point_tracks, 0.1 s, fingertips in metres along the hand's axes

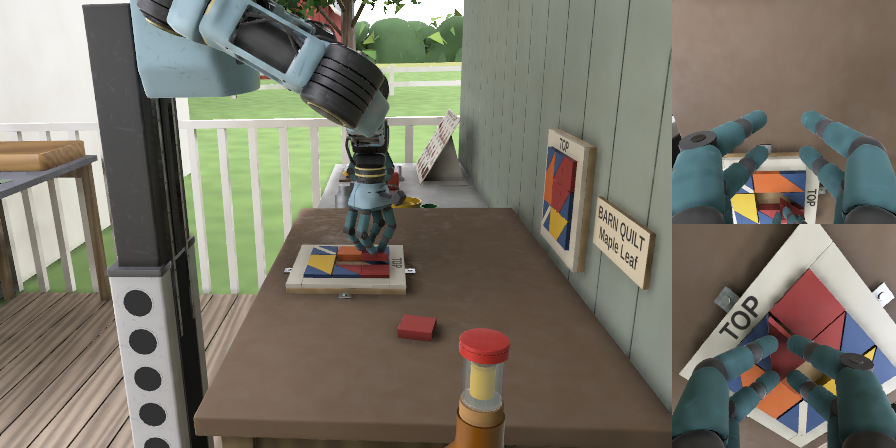R 69 43 1173, 2 96 29, -77 20 -61, 7, tips 19 -13 129, 19 11 130, -19 10 130, -19 -12 130. L 83 -93 1382, 3 96 29, 99 1 -12, 29, tips 18 23 131, 19 -23 131, -19 -23 131, -19 23 131. Base. Camera 446, -3 -96 -29
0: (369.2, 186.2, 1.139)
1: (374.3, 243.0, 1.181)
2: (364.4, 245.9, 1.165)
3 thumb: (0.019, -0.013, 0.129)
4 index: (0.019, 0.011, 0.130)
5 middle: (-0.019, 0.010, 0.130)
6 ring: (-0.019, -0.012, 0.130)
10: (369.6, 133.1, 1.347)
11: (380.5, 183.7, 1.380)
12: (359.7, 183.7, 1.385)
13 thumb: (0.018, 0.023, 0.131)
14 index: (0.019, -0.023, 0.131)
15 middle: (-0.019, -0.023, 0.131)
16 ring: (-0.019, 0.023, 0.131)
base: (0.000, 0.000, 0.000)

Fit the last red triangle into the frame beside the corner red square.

0: (369.8, 186.9, 1.139)
1: (374.0, 243.8, 1.181)
2: (366.8, 246.1, 1.168)
3 thumb: (0.019, -0.007, 0.127)
4 index: (0.019, -0.001, 0.124)
5 middle: (-0.019, -0.001, 0.124)
6 ring: (-0.019, -0.001, 0.124)
10: (369.6, 133.1, 1.347)
11: (380.6, 183.7, 1.379)
12: (359.7, 183.8, 1.385)
16 ring: (-0.019, 0.024, 0.131)
